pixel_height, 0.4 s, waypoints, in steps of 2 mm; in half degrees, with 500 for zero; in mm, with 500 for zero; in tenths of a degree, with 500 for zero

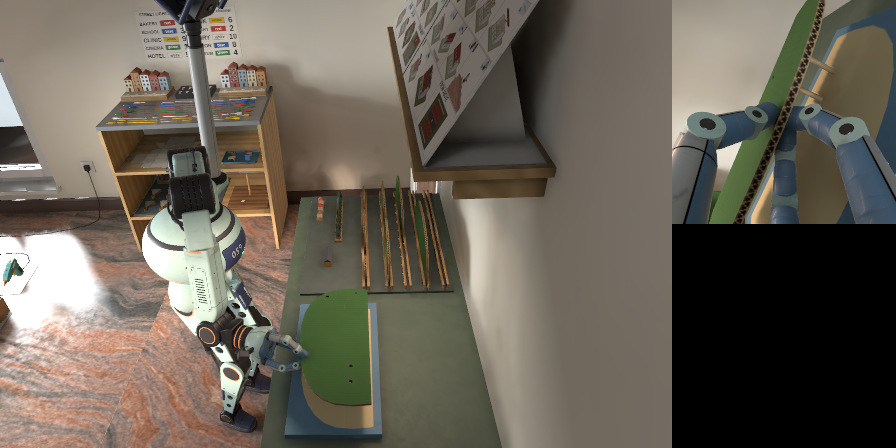R -134 975 840, 92 4 -39, -2 100 5, 1, tips 0 -13 146, 5 4 145, -5 4 145. Base. Camera 1909, -3 57 82, 100 6 0

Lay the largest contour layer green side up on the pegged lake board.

R302358464500500500529t500526483i471482473m529482473 B501499500
